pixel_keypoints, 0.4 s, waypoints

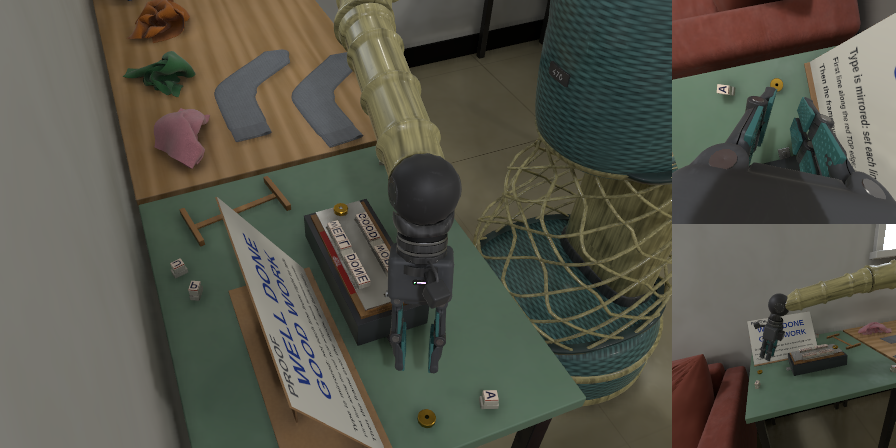R 110 171 853, 1 92 38, -99 -5 14, 31. Camera 822, -2 -71 -70

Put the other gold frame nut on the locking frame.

R592648489614762489577771475
